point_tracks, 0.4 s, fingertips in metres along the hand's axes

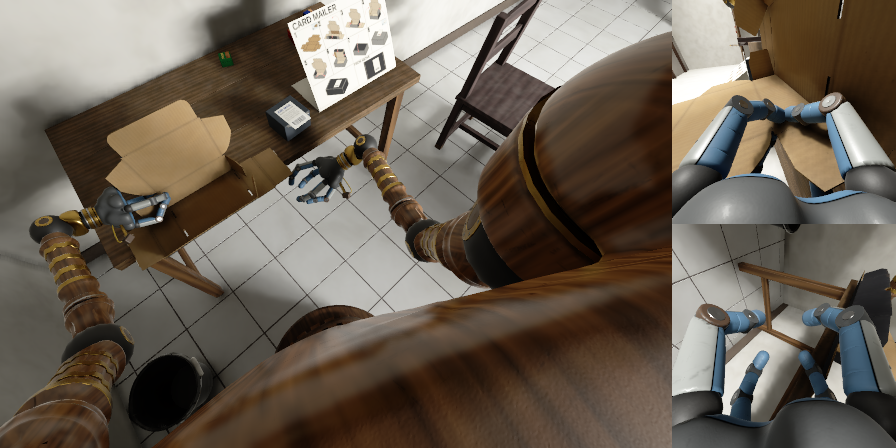R -127 -122 1049, -81 50 32, -59 -64 -50, 77, tips 0 -49 179, 48 0 179, 0 48 179, -48 0 179. L -542 -94 900, 73 -40 55, 23 91 35, 6, tips 0 13 169, 10 1 167, -3 -13 169, -11 -1 168. Base. Camera 1632, 0 -42 -91
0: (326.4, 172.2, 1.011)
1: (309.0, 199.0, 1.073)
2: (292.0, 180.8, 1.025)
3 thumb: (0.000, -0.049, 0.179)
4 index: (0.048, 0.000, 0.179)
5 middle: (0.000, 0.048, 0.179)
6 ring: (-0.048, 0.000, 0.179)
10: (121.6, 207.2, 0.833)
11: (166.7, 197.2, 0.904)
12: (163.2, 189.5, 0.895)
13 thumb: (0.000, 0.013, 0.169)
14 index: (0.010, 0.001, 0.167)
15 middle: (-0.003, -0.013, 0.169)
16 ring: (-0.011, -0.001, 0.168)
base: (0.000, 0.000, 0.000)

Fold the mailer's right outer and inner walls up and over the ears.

0: (315.1, 169.6, 1.000)
1: (298.9, 198.3, 1.060)
2: (279.6, 178.0, 1.010)
3 thumb: (0.000, -0.053, 0.179)
4 index: (0.053, 0.000, 0.179)
5 middle: (0.000, 0.053, 0.179)
6 ring: (-0.053, 0.000, 0.179)
10: (125.2, 209.7, 0.838)
11: (169.2, 198.4, 0.910)
12: (166.5, 192.6, 0.902)
13 thumb: (0.000, 0.006, 0.164)
14 index: (-0.004, 0.000, 0.158)
15 middle: (0.000, 0.005, 0.157)
16 ring: (0.006, 0.000, 0.156)
